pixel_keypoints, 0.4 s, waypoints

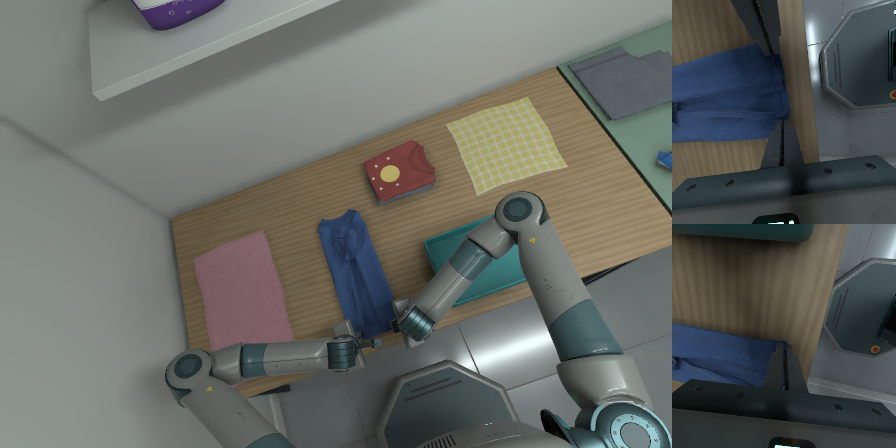R 193 298 1147, 1 25 97, 31 92 -24, 4. L 65 347 1155, 21 14 97, 33 92 -21, 3. Base. Camera 1207, -20 -36 -91

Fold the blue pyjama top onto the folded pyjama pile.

R566633454558626460562642458 L507666455517661460515654459 B500500500
